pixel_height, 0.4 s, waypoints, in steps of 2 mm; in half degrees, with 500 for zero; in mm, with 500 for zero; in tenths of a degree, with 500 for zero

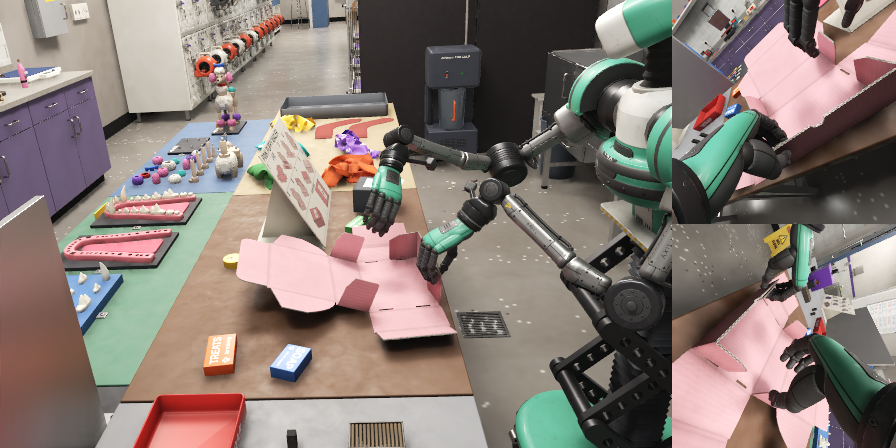R 71 566 1277, -44 90 -5, 10 0 -100, 46, tips 15 16 124, 21 81 125, 4 75 125, -13 75 122, -28 73 109. L 187 620 1119, -5 100 0, 100 5 7, 3, tips 15 -43 121, 20 -62 123, 3 -59 126, -12 -59 122, -28 -61 110. Base. Camera 1476, -2 40 92, 100 5 0

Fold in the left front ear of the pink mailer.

R370221457497500520478t500510499i500489500m500493500r500493500l500496500 L436275424500499499497t505476488i500512495m502524486r500500500l500499500 B500500500
